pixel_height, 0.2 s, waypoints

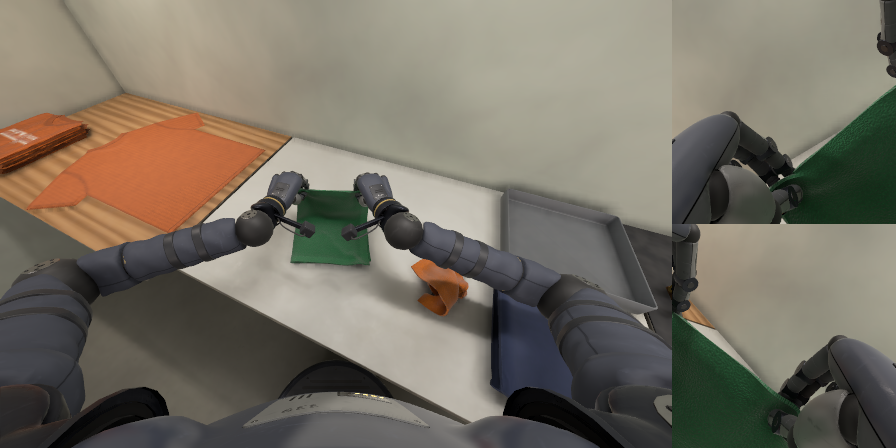R 61 437 453, -17 78 61, -21 -63 75, 2, tips 15 43 122, 16 61 126, 3 58 126, -13 51 122, -28 53 109. L -92 440 463, 17 77 61, -21 63 -75, 1, tips 18 -42 123, 21 -60 127, 3 -56 126, -13 -48 122, -27 -50 109. Base. Head 0 52. Camera 567, 0 78 62, 100 0 0

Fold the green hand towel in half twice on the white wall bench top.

R357201117498500500498t505529484i503477491m501489495r500501500l500501500 L302200114498500500499t502469483i498525489m501511494r500500500l500500500 B500500500 E496500
